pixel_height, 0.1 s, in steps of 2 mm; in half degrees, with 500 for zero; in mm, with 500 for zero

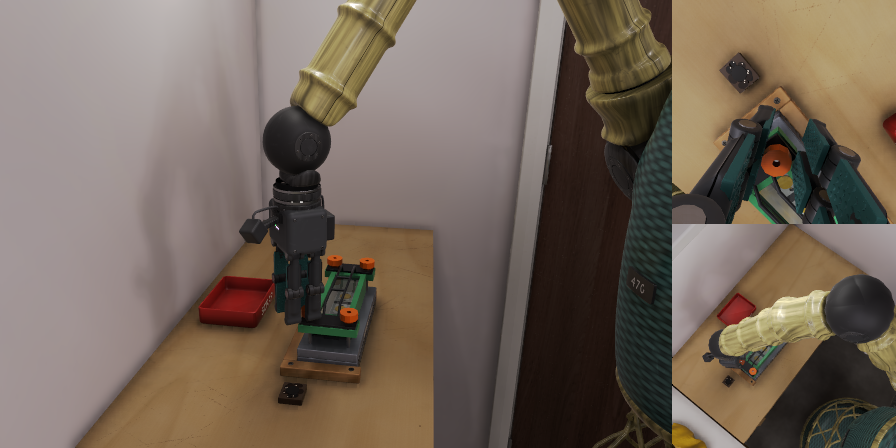R -50 382 737, -1 100 0, -42 0 91, 28. Camera 1364, 0 34 94, 100 -1 0

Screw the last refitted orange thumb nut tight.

R296302491500515500489
